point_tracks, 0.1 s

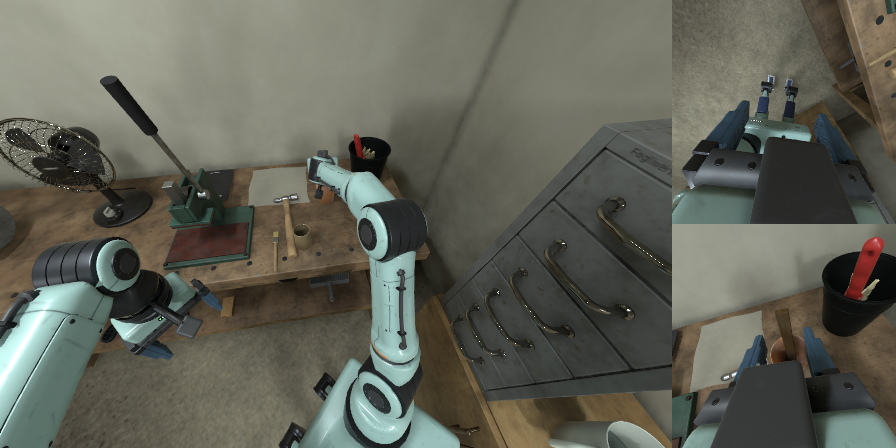R -42 -220 803, -2 -35 94, 100 -2 1, 54. L -276 194 426, 0 64 77, 59 -62 52, 94. Camera 684, 0 -64 -77
0: (322.0, 165.3, 0.691)
1: (312.9, 161.9, 0.803)
2: (333.5, 161.5, 0.804)
10: (149.9, 301.4, 0.334)
11: (215.8, 300.8, 0.456)
12: (160.3, 352.5, 0.396)

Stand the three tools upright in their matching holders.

0: (320.8, 163.1, 0.682)
1: (311.8, 160.2, 0.794)
2: (332.6, 159.8, 0.795)
10: (149.9, 301.4, 0.334)
11: (215.8, 300.8, 0.455)
12: (160.2, 352.5, 0.396)
